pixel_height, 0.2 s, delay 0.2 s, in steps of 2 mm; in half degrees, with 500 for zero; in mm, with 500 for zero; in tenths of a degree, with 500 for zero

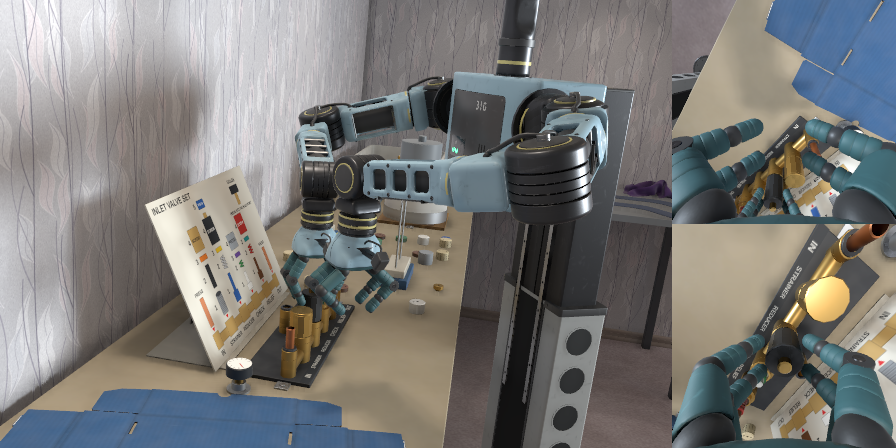R -13 440 1149, 0 100 0, -94 0 -34, 38, tips 19 -27 131, 19 27 131, -19 27 131, -19 -27 131. L 50 396 965, 0 100 0, -91 0 -43, 36, tips 19 26 111, 19 -26 111, -19 -26 110, -19 26 110. Base. Camera 1348, 2 25 97, 100 -7 0

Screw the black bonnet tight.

R312293454500411500501t500500500i500500500m500500500r500500500 L349312476500500500499t500500500i500500500m500501500r500499500
